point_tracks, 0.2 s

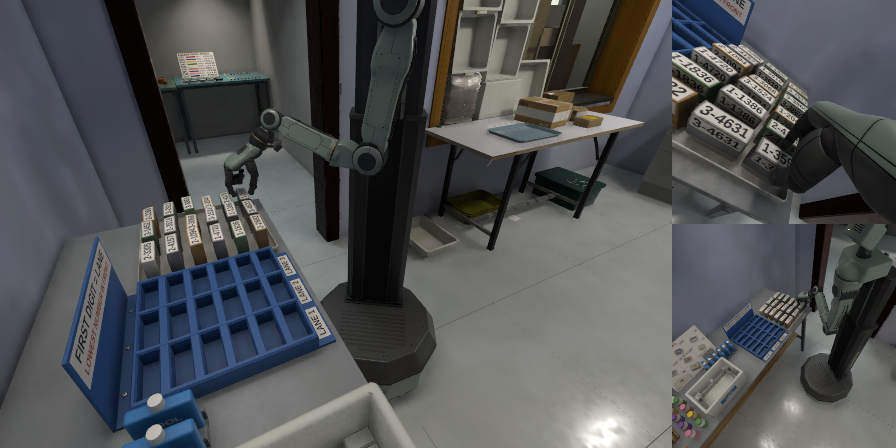R -324 -113 1116, -6 86 51, -91 16 -37, 21, tips 19 28 149, 20 85 150, 8 52 89, -13 48 80. Base. Camera 587, -1 -84 -54
0: (237.9, 157.0, 1.055)
1: (247.4, 189.6, 1.124)
2: (235.1, 191.1, 1.108)
3: (0.019, 0.028, 0.149)
4: (0.020, 0.085, 0.150)
5: (0.008, 0.052, 0.089)
6: (-0.013, 0.048, 0.080)
base: (0.000, 0.000, 0.000)

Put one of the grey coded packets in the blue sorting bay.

0: (238.1, 158.5, 1.057)
1: (247.5, 190.9, 1.127)
2: (235.3, 192.4, 1.111)
4: (0.019, 0.085, 0.150)
